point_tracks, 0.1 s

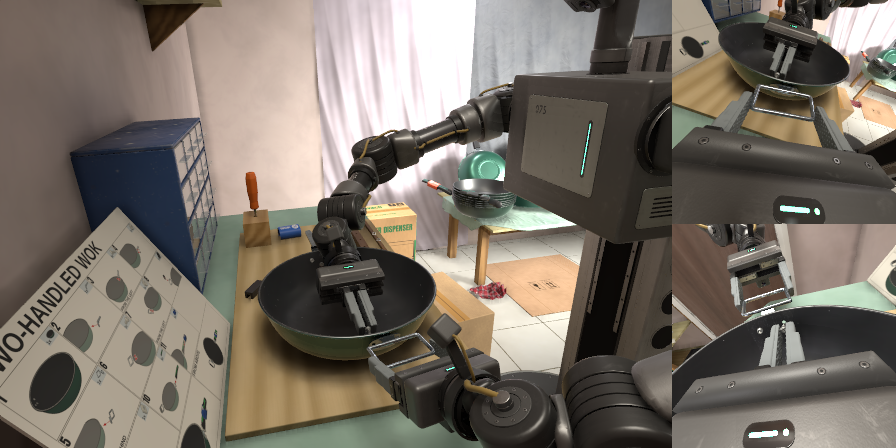R 47 157 648, 24 59 -77, -97 13 -20, 8. L 97 181 563, -33 -4 94, 93 -17 32, 85. Base. Camera 475, -5 -93 -36
0: (345.1, 271.1, 0.740)
1: (373.2, 321.8, 0.651)
2: (356.4, 325.0, 0.645)
10: (460.9, 393.6, 0.450)
11: (439.2, 345.7, 0.580)
12: (371.7, 366.9, 0.546)
base: (0.000, 0.000, 0.000)

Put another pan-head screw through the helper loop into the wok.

0: (346.2, 272.8, 0.737)
1: (372.0, 324.5, 0.647)
2: (359.7, 326.8, 0.643)
10: (461.3, 393.3, 0.450)
11: (436.6, 346.4, 0.578)
12: (375.4, 365.6, 0.548)
